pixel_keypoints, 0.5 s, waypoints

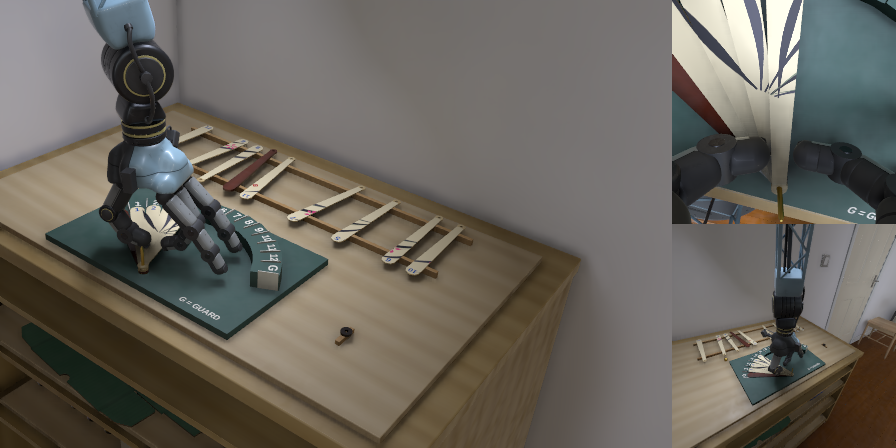R -268 33 1159, -2 87 49, 97 13 -20, 16, tips 0 -22 158, 30 111 167, 0 17 159, -30 110 168. Camera 1472, 7 -85 -52

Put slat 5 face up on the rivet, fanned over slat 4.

R353379503349485504368490503t500502500i500512491m500501500r500513490
